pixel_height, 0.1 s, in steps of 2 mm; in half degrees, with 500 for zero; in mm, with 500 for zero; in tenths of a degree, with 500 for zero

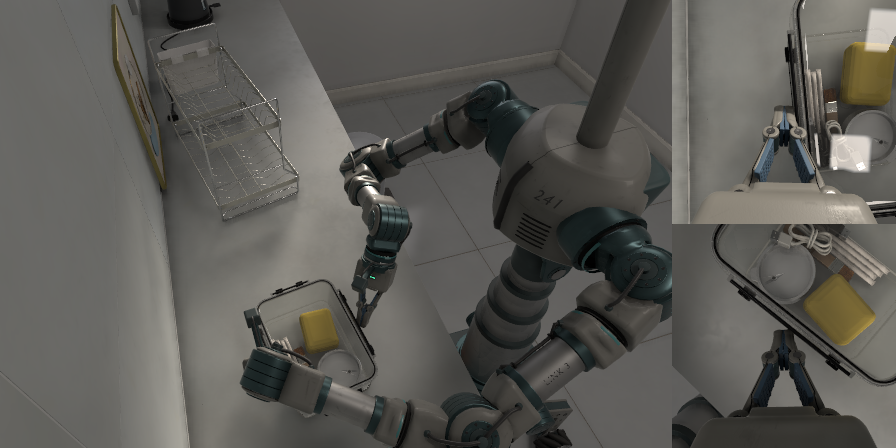R 54 914 544, -21 87 -44, -91 0 42, 0. L -139 912 438, -16 87 48, 96 1 29, 0. Base. Camera 1778, 0 75 66, 100 0 0

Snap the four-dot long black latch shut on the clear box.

R374325433499502500500 L273360433500506499500
